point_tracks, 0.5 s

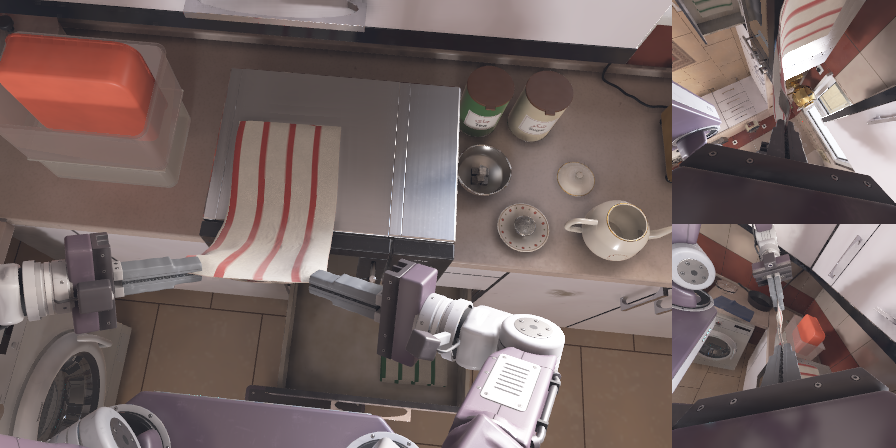R -18 76 709, -85 -24 47, 5 -92 -38, 2. L -189 60 720, 90 -10 43, 8 -92 -39, 3. Camera 2122, 0 -32 -95
0: (405.8, 311.6, 0.653)
1: (320.3, 290.1, 0.713)
2: (321.0, 274.6, 0.705)
10: (90.1, 281.8, 0.669)
11: (190.0, 260.8, 0.716)
12: (190.3, 276.3, 0.725)

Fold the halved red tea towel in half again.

0: (406.6, 313.2, 0.640)
1: (319.4, 290.8, 0.700)
2: (320.1, 276.7, 0.693)
10: (84.9, 280.9, 0.659)
11: (186.8, 261.6, 0.706)
12: (187.0, 275.5, 0.714)
